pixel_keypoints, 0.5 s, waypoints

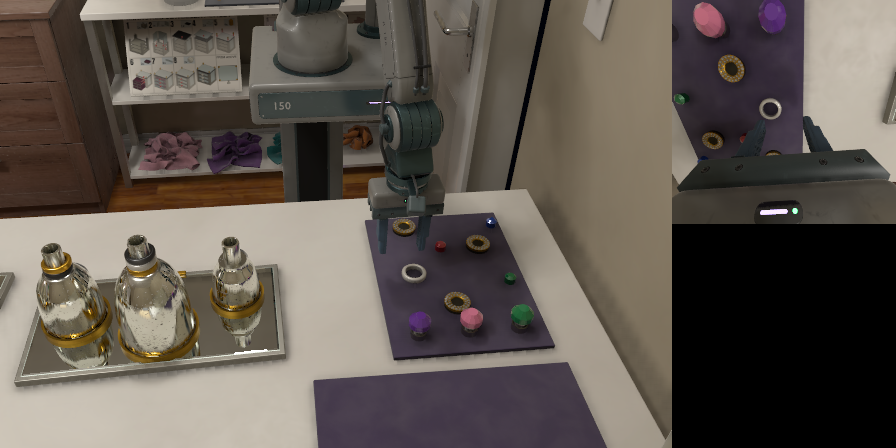R 107 32 1047, 0 77 64, -99 8 -10, 53. Base. Camera 769, 0 -77 -63

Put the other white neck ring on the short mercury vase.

R585461517600543516557549516 B500500500
